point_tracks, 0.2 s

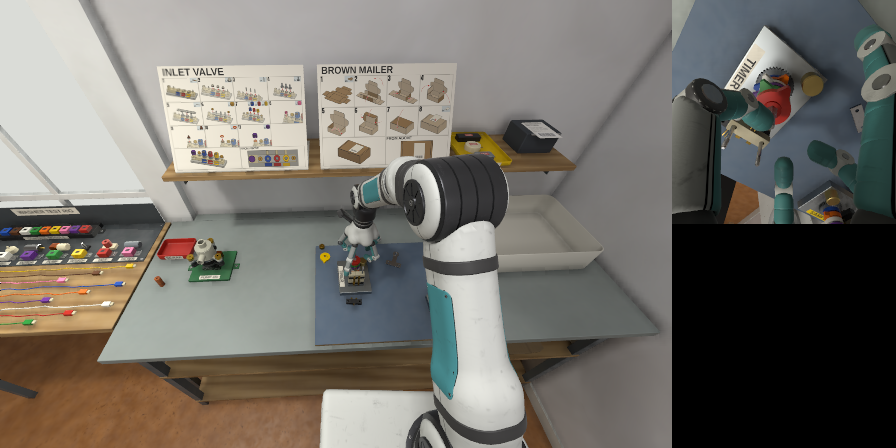R 80 98 914, -1 70 72, 98 15 -13, 41, tips 0 -27 133, 89 -29 145, 17 24 132, -18 24 133, -89 -29 145. Base. Camera 857, 0 -71 -71
0: (361.1, 227.8, 0.828)
1: (349.6, 250.3, 0.918)
2: (367.4, 253.2, 0.910)
3: (0.000, -0.027, 0.133)
4: (0.089, -0.029, 0.145)
5: (0.017, 0.024, 0.132)
6: (-0.018, 0.024, 0.133)
7: (-0.089, -0.029, 0.145)
base: (0.000, 0.000, 0.000)

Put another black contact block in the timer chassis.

0: (376.9, 221.6, 0.819)
1: (363.0, 244.3, 0.911)
2: (381.4, 249.3, 0.897)
3: (0.000, -0.030, 0.133)
4: (0.101, -0.033, 0.138)
5: (0.018, 0.025, 0.132)
7: (-0.101, -0.033, 0.138)
